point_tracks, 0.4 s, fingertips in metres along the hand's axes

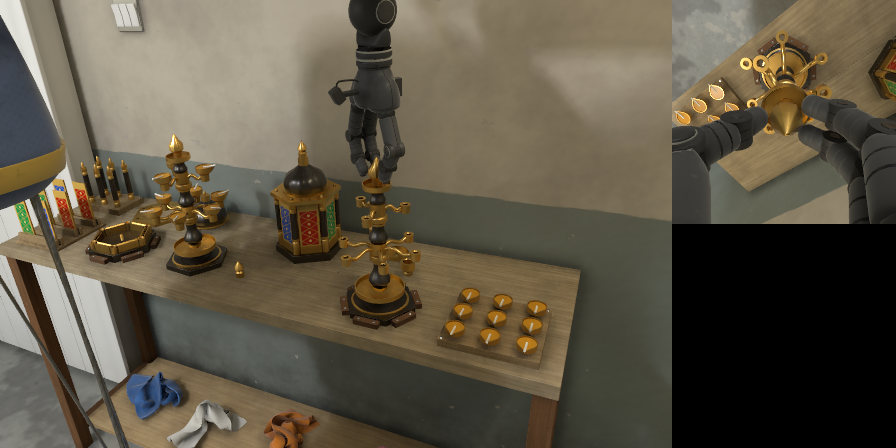R 74 -102 989, 6 90 44, -43 -37 82, 29, tips 0 -27 176, 15 25 178, -15 25 178. Camera 643, -6 -90 -44
0: (374.3, 99.7, 0.936)
1: (383.1, 170.3, 0.968)
2: (369.6, 162.4, 1.009)
3 thumb: (0.000, -0.027, 0.176)
4 index: (0.015, 0.025, 0.178)
5 middle: (-0.015, 0.025, 0.178)

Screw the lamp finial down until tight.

0: (374.8, 99.5, 0.937)
1: (390.3, 166.8, 0.982)
2: (363.9, 165.2, 0.998)
4 index: (0.015, 0.025, 0.177)
5 middle: (-0.015, 0.024, 0.178)
